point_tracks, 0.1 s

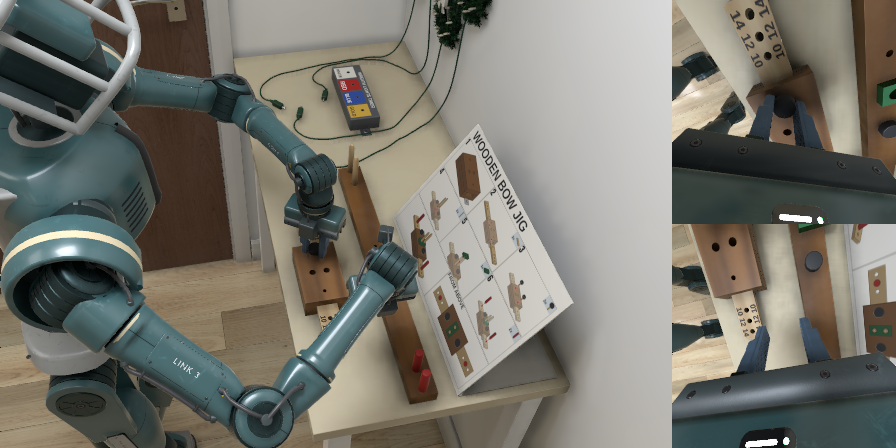R 68 143 1312, -10 37 92, 98 -14 16, 40. L -43 50 1464, -4 67 74, 93 30 -23, 25. Base. Camera 1185, 3 -67 -75
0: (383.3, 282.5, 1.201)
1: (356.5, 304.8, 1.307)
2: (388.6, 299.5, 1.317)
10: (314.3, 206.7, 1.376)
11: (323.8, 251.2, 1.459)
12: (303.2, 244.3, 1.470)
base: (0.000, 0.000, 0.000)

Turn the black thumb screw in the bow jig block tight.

0: (383.8, 282.6, 1.202)
1: (356.8, 304.9, 1.307)
2: (388.9, 299.6, 1.317)
10: (315.1, 206.5, 1.376)
11: (317.8, 250.5, 1.460)
12: (311.2, 244.7, 1.469)
